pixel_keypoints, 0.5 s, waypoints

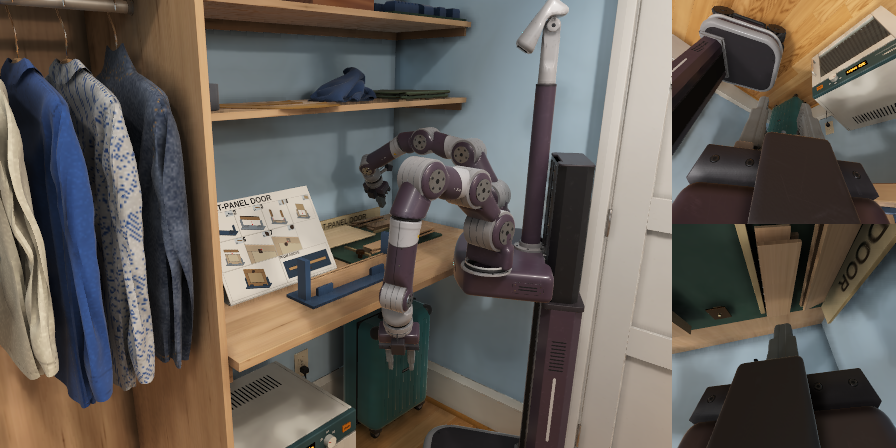R 190 -85 2161, 29 64 71, -79 -26 56, 0. L 164 348 1315, 12 82 56, -98 0 21, 40. Base. Camera 1514, -1 -96 -28

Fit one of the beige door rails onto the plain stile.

R536440499550471493538466504 L561654500 B500500500
